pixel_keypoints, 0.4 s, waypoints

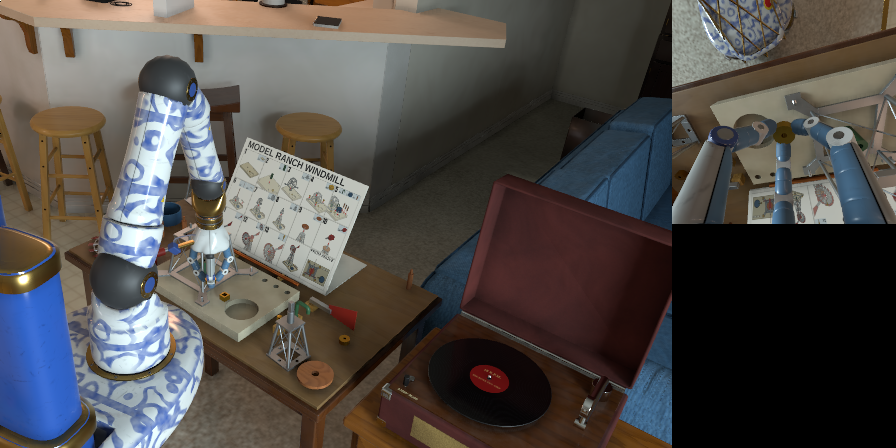R -294 127 1508, -8 86 51, -17 -52 84, 19, tips 0 -18 146, 15 9 146, -15 8 146. Base. Camera 1009, 8 -86 -51

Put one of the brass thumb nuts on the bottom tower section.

R365531513366599517366591508t500510496i486492493m514494493
